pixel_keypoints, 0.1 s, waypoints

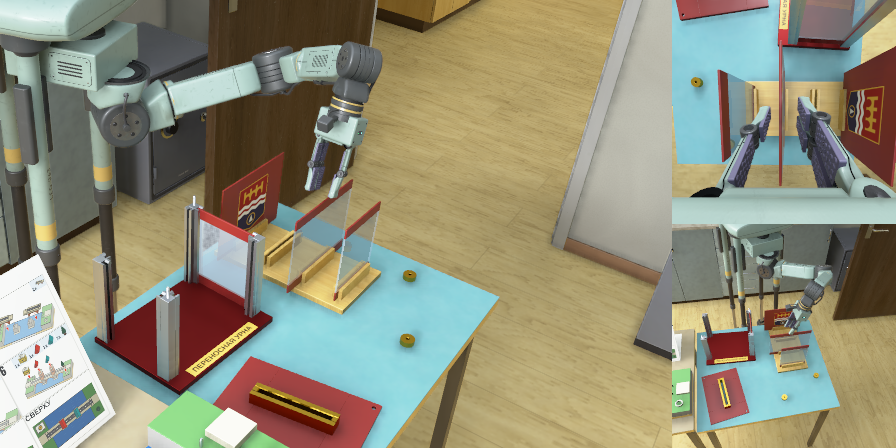R -23 -77 1613, -27 93 26, -85 -36 38, 34. Base. Camera 1795, 11 -83 -54

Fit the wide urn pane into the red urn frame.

R501387517496479517474465517
